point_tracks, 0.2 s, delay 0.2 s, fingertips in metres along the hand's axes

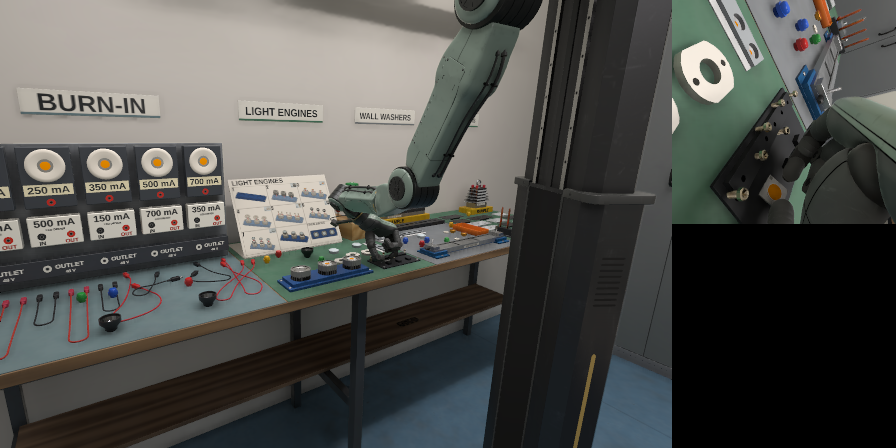R 174 121 1256, 28 95 -15, 81 -15 57, 10, tips 22 36 128, 24 77 131, 8 52 89, -13 48 80. Base. Camera 1233, 2 -97 -24
0: (376.5, 225.2, 1.275)
1: (384.1, 260.3, 1.248)
2: (390.7, 258.5, 1.265)
3 thumb: (0.022, 0.036, 0.128)
4 index: (0.024, 0.077, 0.131)
5 middle: (0.008, 0.052, 0.089)
6 ring: (-0.013, 0.048, 0.080)
base: (0.000, 0.000, 0.000)

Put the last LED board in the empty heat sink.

0: (376.6, 227.2, 1.277)
1: (383.9, 262.5, 1.251)
2: (390.5, 260.6, 1.268)
3 thumb: (0.022, 0.036, 0.129)
